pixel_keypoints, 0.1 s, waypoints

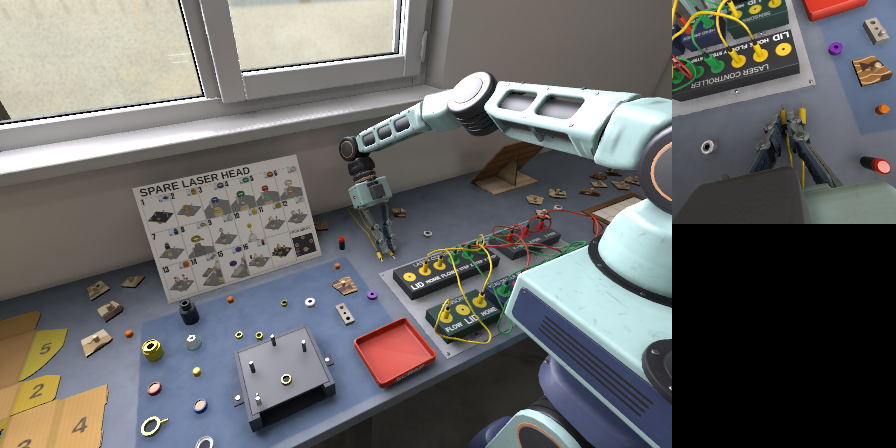R 141 59 902, 32 95 -2, -89 29 -35, 10. Base. Camera 587, -4 -82 -57

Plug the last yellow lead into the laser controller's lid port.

R538462479553523488547526491 B500500500
